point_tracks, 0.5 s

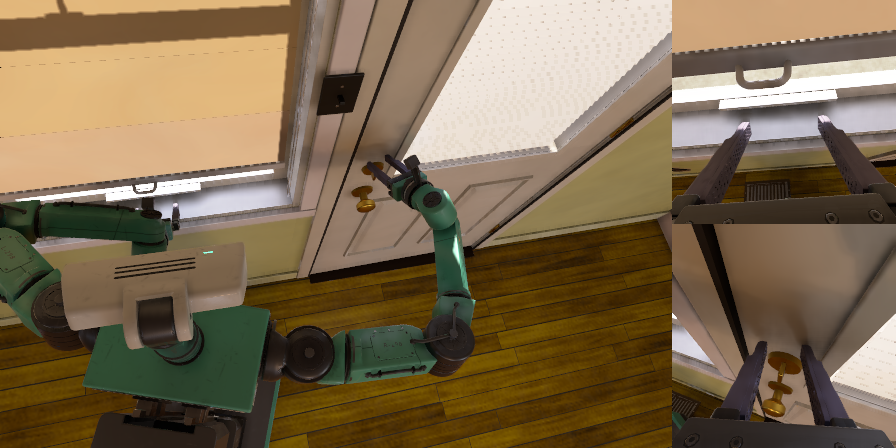R 107 -147 1214, -46 -51 73, 88 -38 29, 40. L -436 -32 1217, -25 -41 88, 97 -14 21, 80. Camera 2117, 15 -36 -92
0: (407.1, 184.3, 1.127)
1: (368.6, 166.4, 1.206)
2: (389.7, 157.9, 1.223)
10: (151.8, 230.8, 1.111)
11: (176.6, 207.2, 1.227)
12: (133.6, 212.7, 1.206)

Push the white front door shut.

0: (404.3, 177.3, 1.133)
1: (366.2, 159.4, 1.212)
2: (387.3, 151.2, 1.229)
10: (161.8, 241.0, 1.135)
11: (185.3, 217.1, 1.251)
12: (143.3, 222.7, 1.230)
